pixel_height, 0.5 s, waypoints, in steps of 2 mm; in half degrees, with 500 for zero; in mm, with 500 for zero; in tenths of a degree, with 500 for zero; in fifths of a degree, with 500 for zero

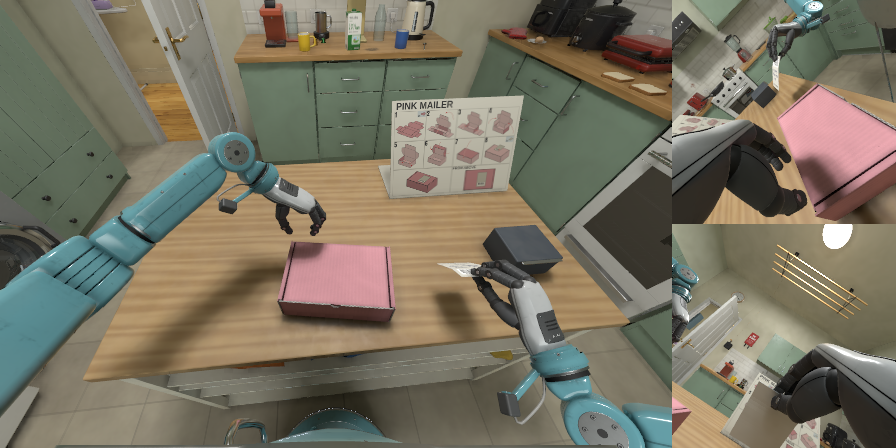R 262 400 226, -27 48 84, 0 -87 50, 0, tips 16 44 123, 21 53 125, 4 53 125. L -81 439 369, 0 100 0, -100 0 -2, 39, tips 15 -19 125, 21 -74 125, 4 -74 125. Base. Head 0 49. Camera 1376, 0 75 66, 100 0 0

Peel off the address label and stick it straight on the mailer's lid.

R410263488500500500500t504526486i499478488m501489494 L300228469500500500499t500500500i500500500 B500500500
